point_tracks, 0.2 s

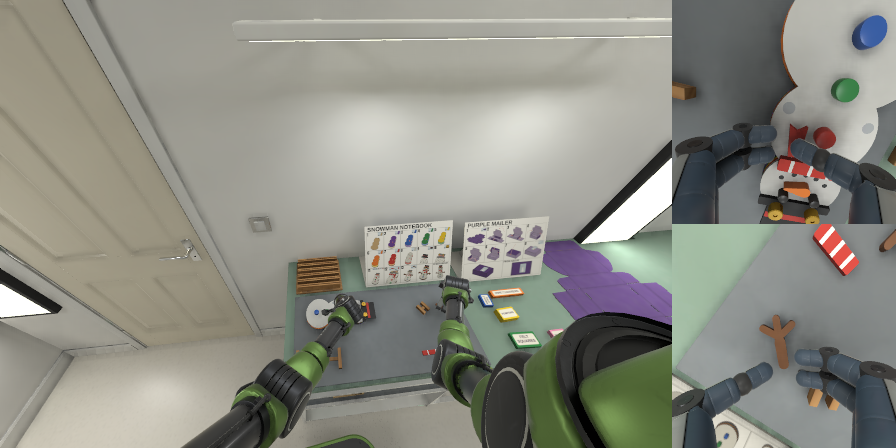R 467 350 1019, 0 74 68, -58 55 -60, 21, tips 0 -19 130, 12 18 131, -12 18 131. L 27 402 974, -1 73 69, -22 -67 71, 13, tips 0 15 128, 12 -15 131, -12 -16 131. Base. Camera 1849, 0 -73 -68
0: (450.6, 287.8, 0.938)
1: (442.9, 299.3, 1.031)
2: (440.0, 306.4, 1.007)
3: (0.000, -0.019, 0.130)
4: (0.012, 0.018, 0.131)
5: (-0.012, 0.018, 0.131)
10: (342.2, 305.1, 0.892)
11: (340.5, 315.2, 0.986)
12: (342.4, 322.9, 0.963)
13: (0.000, 0.015, 0.128)
14: (0.012, -0.015, 0.131)
15: (-0.012, -0.016, 0.131)
base: (0.000, 0.000, 0.000)

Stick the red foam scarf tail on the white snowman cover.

0: (449.2, 289.5, 0.951)
1: (441.3, 300.7, 1.044)
2: (438.9, 307.8, 1.019)
4: (0.012, 0.019, 0.131)
5: (-0.012, 0.019, 0.131)
10: (341.4, 304.8, 0.884)
11: (339.6, 314.6, 0.980)
12: (341.8, 323.5, 0.953)
13: (0.000, 0.021, 0.132)
